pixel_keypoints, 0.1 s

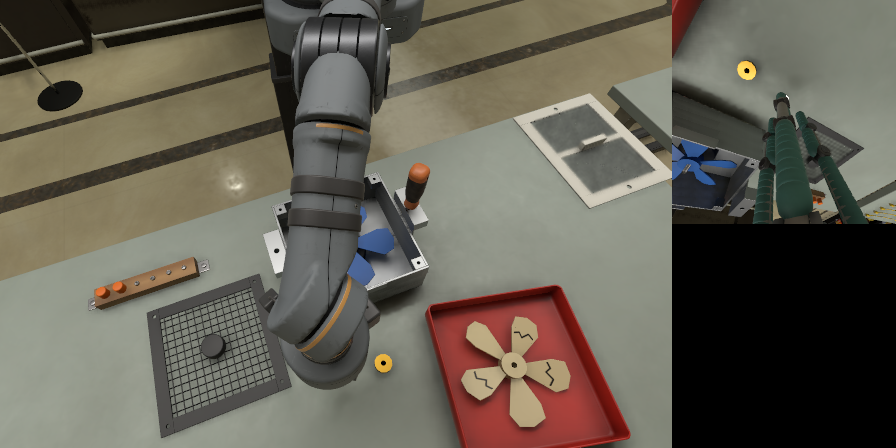R -4 222 594, 4 50 86, 11 86 -50, 38. Base. Camera 687, -4 -50 -86

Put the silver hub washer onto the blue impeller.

R493692536495685531499747529 B500500500
